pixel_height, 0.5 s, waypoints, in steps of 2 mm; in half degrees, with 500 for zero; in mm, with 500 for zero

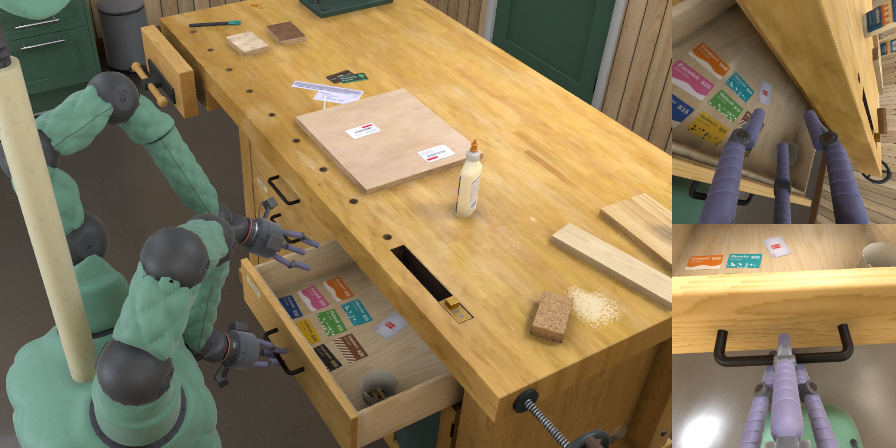R -125 1382 1250, 71 59 38, 67 -41 -62, 18. L -62 1187 1388, 80 56 19, 55 -83 13, 51. Camera 2038, 0 62 78, 100 -1 0

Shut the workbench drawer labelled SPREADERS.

R304344328500500501482 L293233453500500500543
